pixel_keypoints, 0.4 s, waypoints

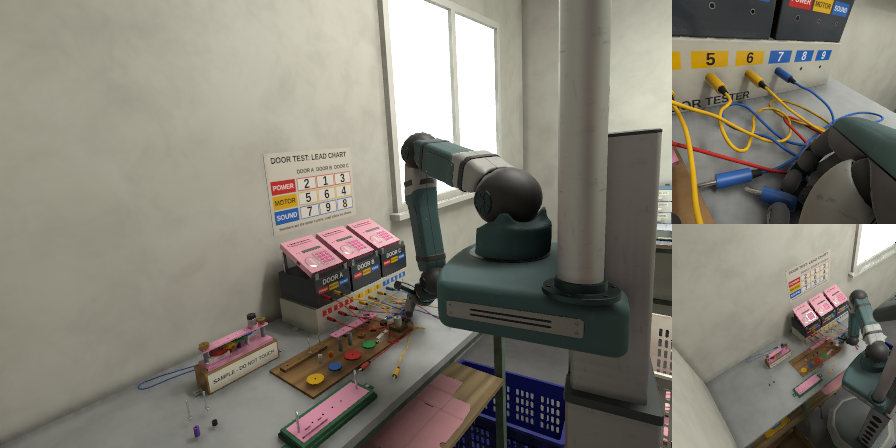R 218 311 1170, -34 89 29, 27 -21 94, 4, tips 18 33 105, 18 61 107, 6 43 74. Camera 527, -10 -98 -18

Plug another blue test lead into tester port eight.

R581596500565644504566641496t500504501i501495501m500500500
